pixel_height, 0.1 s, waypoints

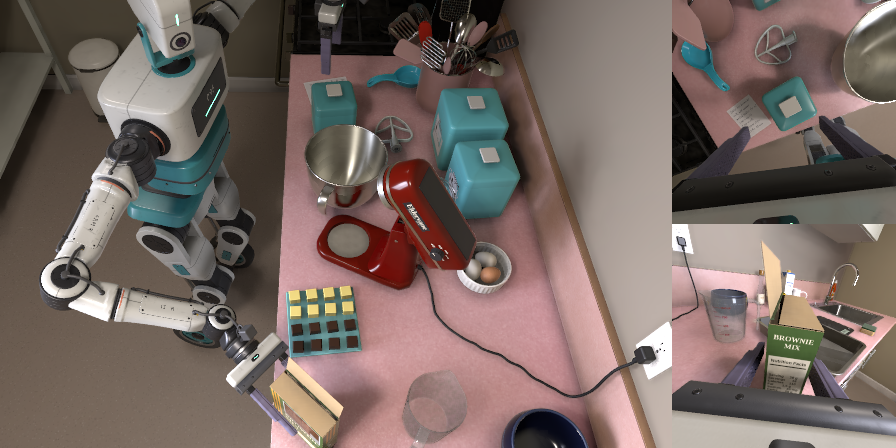R -27 1081 278, 72 28 -64, -66 -1 -75, 71. L 16 918 1213, 0 100 0, -21 0 -98, 128. Base. Camera 1186, 3 82 57, 100 -3 0

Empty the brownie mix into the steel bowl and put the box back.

R308419085500500500488 L330053268 B500500500
